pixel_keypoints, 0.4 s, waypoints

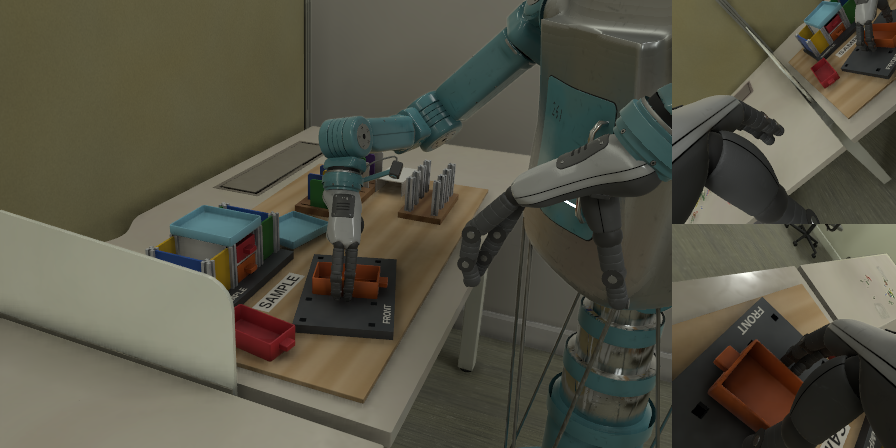R 18 84 1006, -1 87 49, -11 49 -86, 77, tips 16 1 125, 21 93 126, 4 93 126. L 179 49 534, -1 92 40, 91 17 -37, 96, tips 15 12 123, 21 -106 124, 4 -106 125. Base. Camera 1278, 2 -92 -40

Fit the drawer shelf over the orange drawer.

R512464494514537496507590492t499499500i500501500m500501500 B500500500
